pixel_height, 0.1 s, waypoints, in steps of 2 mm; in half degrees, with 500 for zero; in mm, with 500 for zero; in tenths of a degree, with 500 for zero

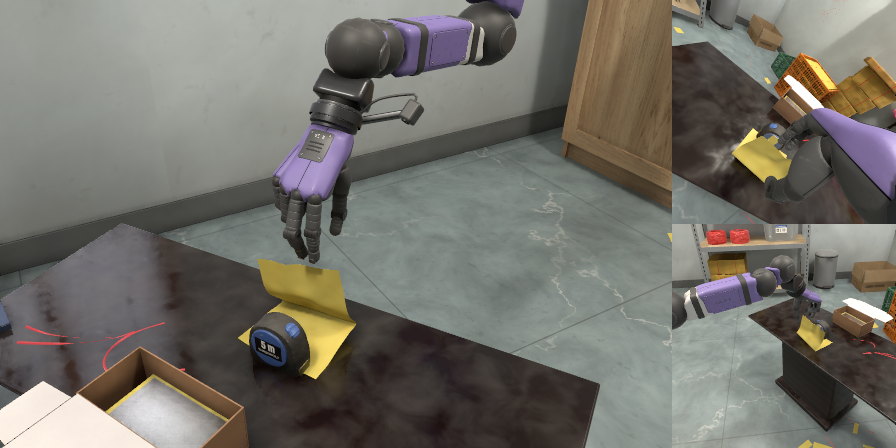R -22 424 647, 0 100 1, -52 1 -86, 49, tips 15 15 122, 24 79 123, 6 78 123, -9 31 78, -18 32 71. Base. Camera 974, 0 53 85, 100 1 0

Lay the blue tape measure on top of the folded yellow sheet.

R293257277499502501491t500503499i500495500m500496500r500499499l500500500 B500500500
